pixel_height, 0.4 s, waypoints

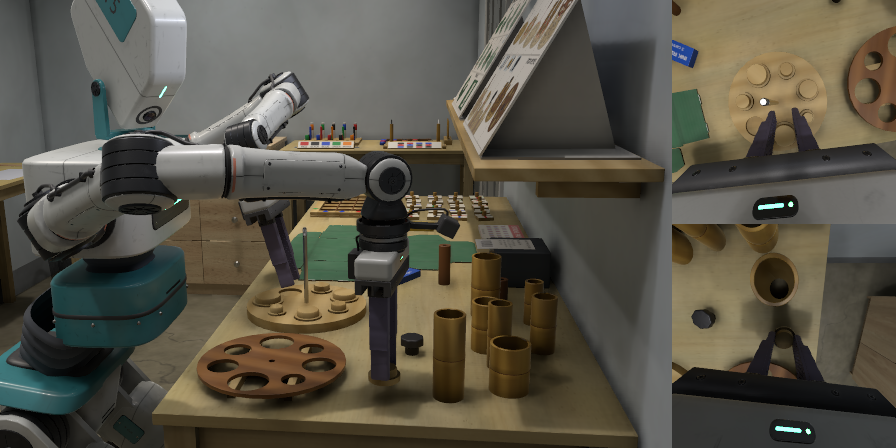R 59 410 905, 0 100 0, -27 0 -96, 34. L -91 388 1239, 27 96 -6, -19 -1 -98, 30. Base. Camera 458, 0 23 97, 100 2 0

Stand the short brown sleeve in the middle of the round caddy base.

R331319063501498500488 L361267082497504484514 B500500500
